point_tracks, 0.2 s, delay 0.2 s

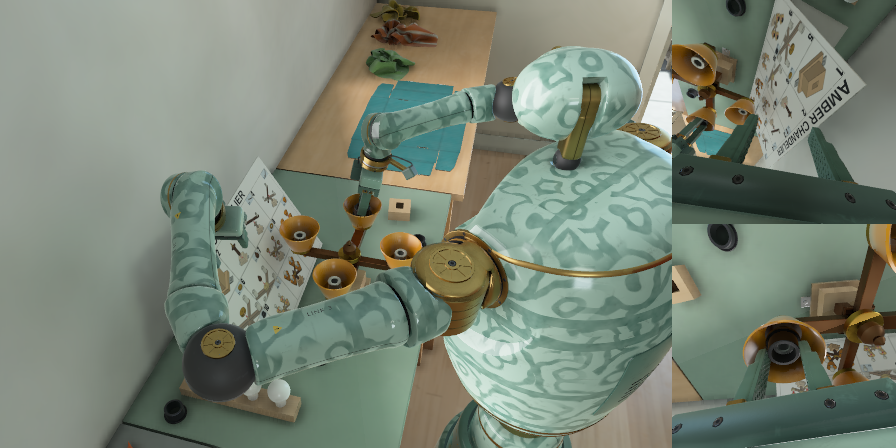R 64 -47 1368, -17 73 67, -11 66 -75, 36. L -208 32 1076, 6 35 94, -100 -2 7, 62. Base. Camera 1047, -3 -76 -66
0: (372.7, 163.1, 1.288)
1: (362.9, 195.9, 1.389)
2: (361.0, 211.0, 1.346)
10: (206.5, 216.8, 0.963)
11: (202.3, 239.4, 1.079)
12: (245.7, 240.4, 1.072)
base: (0.000, 0.000, 0.000)

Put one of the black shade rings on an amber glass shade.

0: (372.7, 167.4, 1.295)
1: (362.8, 200.9, 1.392)
2: (361.2, 213.4, 1.357)
10: (206.6, 216.8, 0.963)
11: (202.3, 239.4, 1.078)
12: (245.7, 240.3, 1.072)
